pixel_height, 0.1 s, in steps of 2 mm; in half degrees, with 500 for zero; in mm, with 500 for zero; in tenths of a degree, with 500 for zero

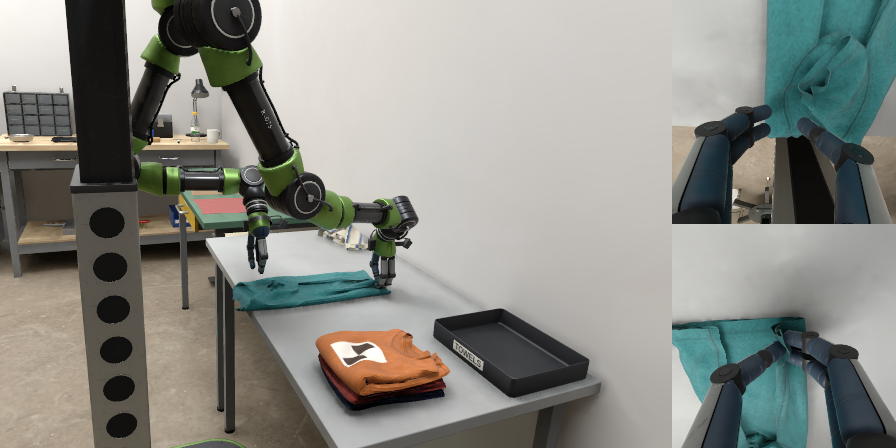R 150 538 1349, -2 100 5, 41 5 -91, 0, tips 0 -6 143, 12 8 145, -12 8 145. L -191 501 1343, 2 100 -4, 41 -4 -91, 28, tips 0 23 145, 12 -22 147, -12 -22 147. Base. Camera 1372, 1 27 96, 100 -5 0

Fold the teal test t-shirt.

R378282415500500500500t500506498i500495498m500494497 L258260441500500500499t500500500i500500500m500500500 B500500500
